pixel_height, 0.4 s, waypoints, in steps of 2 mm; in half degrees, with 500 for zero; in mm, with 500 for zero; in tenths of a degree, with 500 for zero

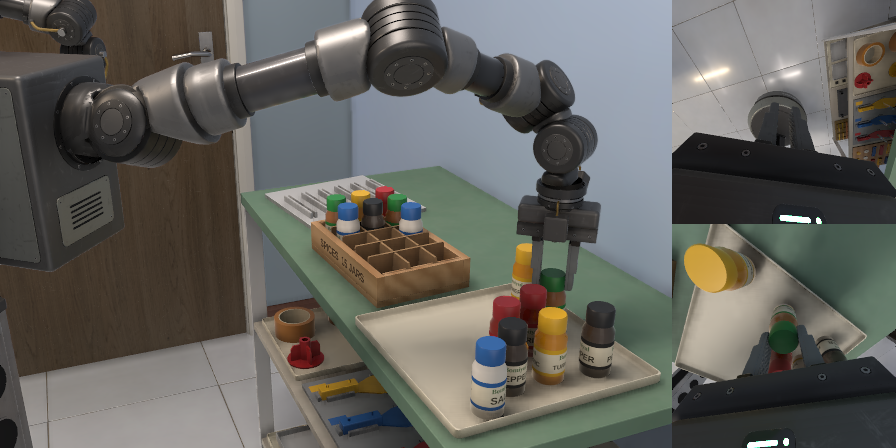R 314 498 1030, 0 100 0, 93 0 -36, 36. L -526 443 1590, 0 100 0, 99 0 -16, 16. Base. Camera 1375, -1 36 93, 100 2 0

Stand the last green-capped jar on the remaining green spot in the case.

R546203495500500500495 L096151466 B500500500
